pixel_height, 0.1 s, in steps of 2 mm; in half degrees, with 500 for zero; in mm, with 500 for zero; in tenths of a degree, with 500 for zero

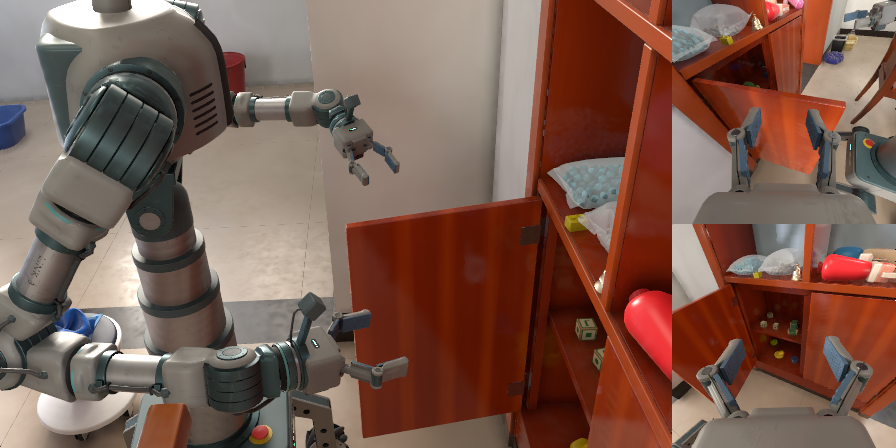R 23 628 694, 90 15 42, 42 2 -91, 96. L 40 626 1190, 44 31 -84, -90 10 -43, 59. Base. Camera 1433, -4 53 85, 100 8 0

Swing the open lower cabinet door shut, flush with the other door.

R386340403500500500500 L380184392515498507460 B500500500
